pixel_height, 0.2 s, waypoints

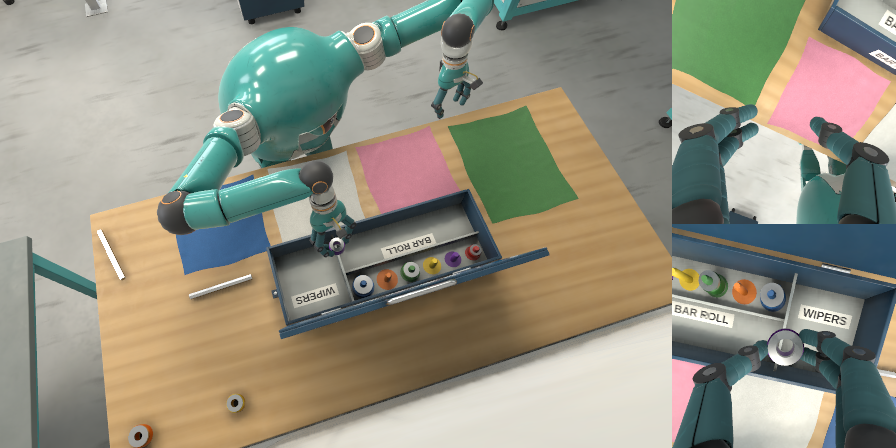R -17 1008 372, 17 94 -29, -84 -1 -54, 31, tips 0 -24 145, 12 24 146, -12 24 146. L 298 966 760, 13 98 -13, -76 1 -65, 58, tips 0 38 145, 12 -37 147, -12 -37 147. Base. Camera 1180, -2 92 39, 100 2 0

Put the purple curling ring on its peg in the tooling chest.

R353239170500491500485t500513496i500489497m500491497 L449105214500500500499t500500500i500500500m500500500 B500500500
